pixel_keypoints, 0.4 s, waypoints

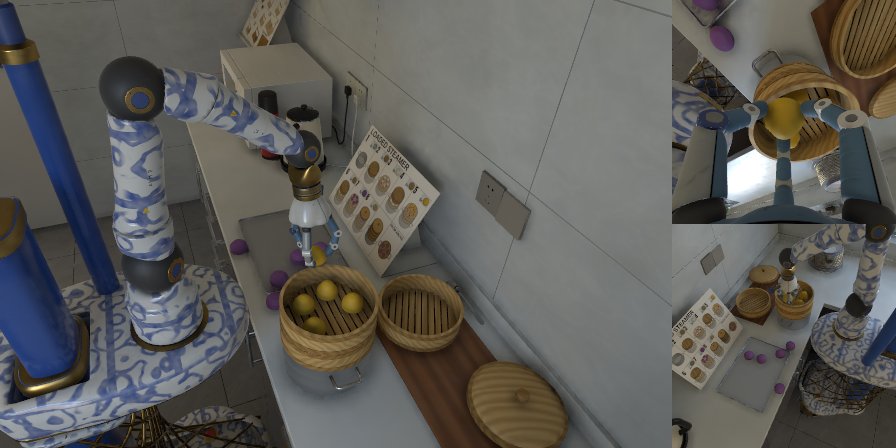R -47 67 1059, 8 85 52, 76 29 -58, 43, tips 0 -29 146, 26 15 146, -26 14 146. Base. Camera 968, 3 -78 -62

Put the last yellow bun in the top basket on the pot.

R493506425491575424507588426t500505499i493497498m506496498 B500500500
